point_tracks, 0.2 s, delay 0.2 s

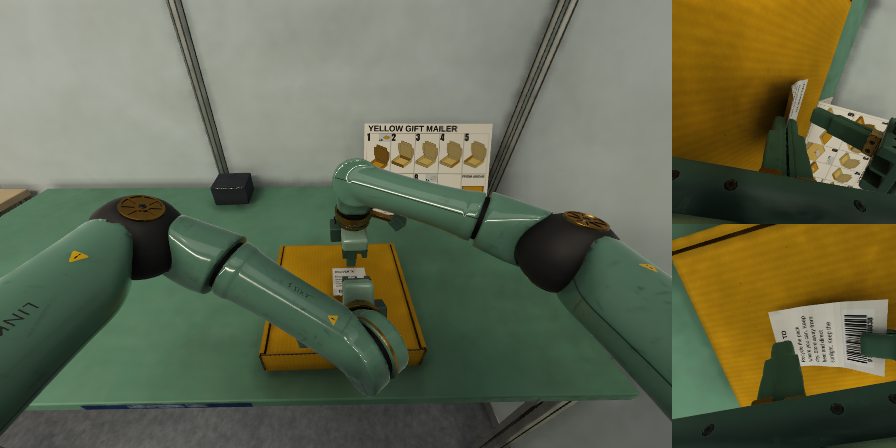R 34 81 582, 1 73 68, 4 68 -73, 0. L 32 140 519, -3 -6 100, -2 -100 -6, 0. Base. Head 0 38. Camera 527, 0 -79 -61
0: (352.1, 219.6, 0.500)
1: (349.6, 255.7, 0.589)
2: (350.3, 262.7, 0.575)
10: (358.4, 318.3, 0.399)
11: (351.0, 287.9, 0.519)
12: (351.1, 297.7, 0.520)
base: (0.000, 0.000, 0.000)
head: (0.000, 0.658)

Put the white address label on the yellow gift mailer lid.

0: (349.7, 222.5, 0.501)
1: (347.5, 258.0, 0.591)
2: (348.3, 265.1, 0.576)
10: (358.3, 318.2, 0.400)
11: (350.9, 288.2, 0.520)
12: (351.1, 298.2, 0.521)
